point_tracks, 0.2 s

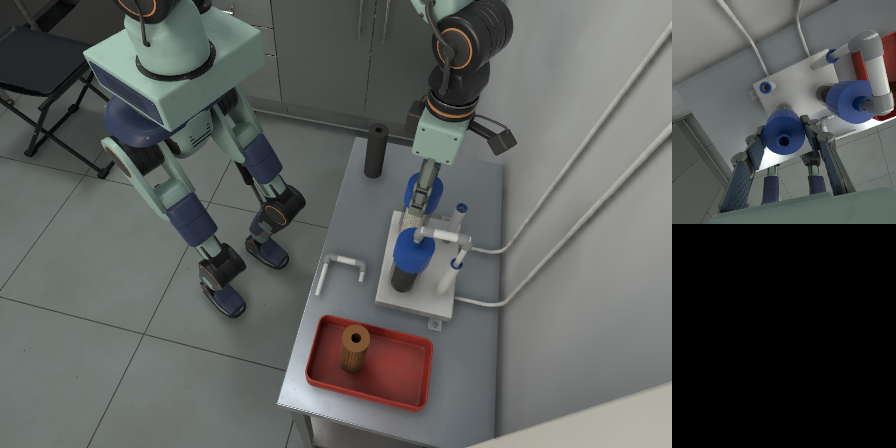R 147 -56 700, -2 55 84, -39 77 -51, 58. Base. Camera 709, 2 -54 -84
0: (438.8, 138.4, 0.599)
1: (429.3, 173.3, 0.720)
2: (416.0, 207.3, 0.680)
base: (0.000, 0.000, 0.000)

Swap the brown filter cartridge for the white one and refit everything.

0: (438.8, 138.4, 0.599)
1: (430.1, 171.2, 0.722)
2: (415.1, 209.6, 0.677)
